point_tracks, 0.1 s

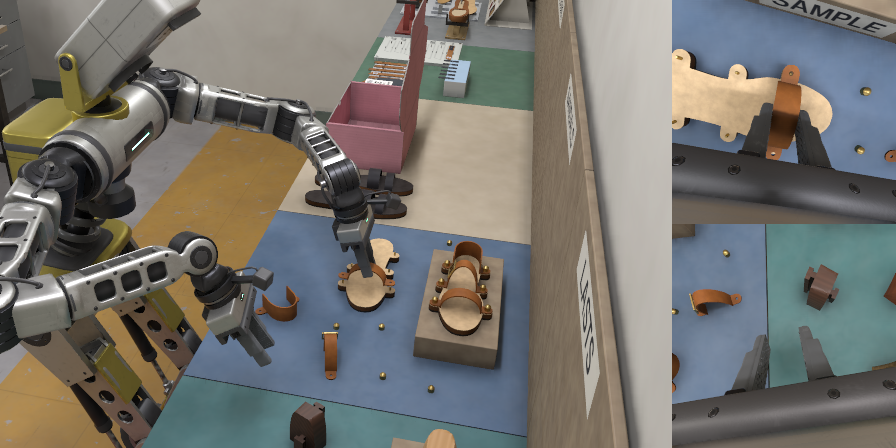R -116 203 1246, 48 76 44, -5 52 -85, 33. L 66 87 1577, 27 85 45, -22 51 -83, 25. Base. Camera 965, 2 -85 -53
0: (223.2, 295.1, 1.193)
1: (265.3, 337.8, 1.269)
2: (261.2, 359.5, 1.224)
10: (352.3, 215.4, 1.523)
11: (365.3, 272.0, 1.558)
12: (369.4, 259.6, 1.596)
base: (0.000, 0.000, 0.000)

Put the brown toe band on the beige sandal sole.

10: (352.2, 217.0, 1.524)
11: (365.7, 272.1, 1.564)
12: (368.8, 262.5, 1.593)
